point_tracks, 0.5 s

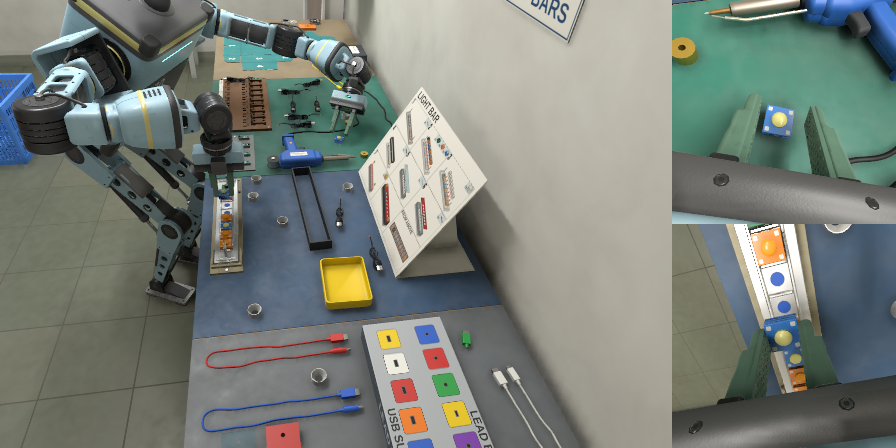R -274 -81 1106, -5 75 66, 98 -7 16, 25. L 12 -300 1453, -30 95 -12, -93 -26 24, 38. Base. Camera 770, 4 -75 -66
0: (216.8, 147.3, 1.027)
1: (213.1, 190.2, 1.102)
2: (232.1, 189.1, 1.109)
10: (349.8, 95.1, 1.467)
11: (330.4, 127.4, 1.460)
12: (347.4, 131.3, 1.446)
base: (0.000, 0.000, 0.000)

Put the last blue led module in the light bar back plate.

0: (216.9, 147.3, 1.026)
1: (214.2, 190.1, 1.102)
2: (231.2, 189.2, 1.108)
10: (347.1, 88.5, 1.419)
11: (330.5, 124.9, 1.453)
12: (347.6, 128.8, 1.439)
